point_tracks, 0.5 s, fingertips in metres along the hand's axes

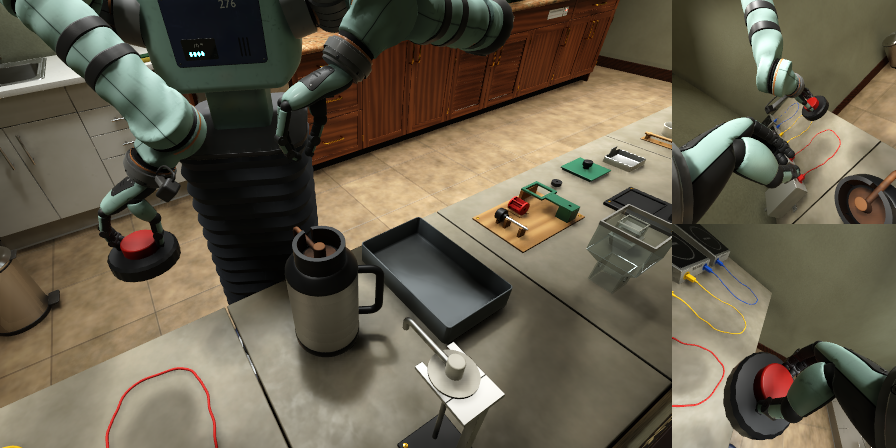R -303 26 570, 4 77 63, -99 11 -7, 44, tips 18 11 105, 17 69 105, 3 66 105. L -47 -103 512, -7 81 58, 86 -24 45, 10, tips 12 -28 104, 17 -51 105, 4 -51 105. Base. Camera 1453, -5 -78 -63
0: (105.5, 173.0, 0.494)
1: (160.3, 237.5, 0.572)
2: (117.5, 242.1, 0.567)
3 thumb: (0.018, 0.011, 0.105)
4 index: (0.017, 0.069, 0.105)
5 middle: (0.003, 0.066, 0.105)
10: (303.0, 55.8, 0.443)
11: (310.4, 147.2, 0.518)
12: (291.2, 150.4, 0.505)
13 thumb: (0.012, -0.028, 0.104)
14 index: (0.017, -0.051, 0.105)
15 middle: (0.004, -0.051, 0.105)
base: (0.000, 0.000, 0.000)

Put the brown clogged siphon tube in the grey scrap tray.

0: (105.4, 172.6, 0.494)
1: (155.2, 237.7, 0.571)
2: (122.4, 241.3, 0.568)
3 thumb: (0.021, 0.056, 0.087)
4 index: (0.017, 0.040, 0.097)
5 middle: (0.004, 0.051, 0.101)
10: (310.9, 106.0, 0.486)
11: (321.0, 182.6, 0.566)
12: (294.3, 188.4, 0.545)
13 thumb: (0.012, -0.020, 0.104)
14 index: (0.017, -0.059, 0.105)
15 middle: (0.004, -0.058, 0.105)
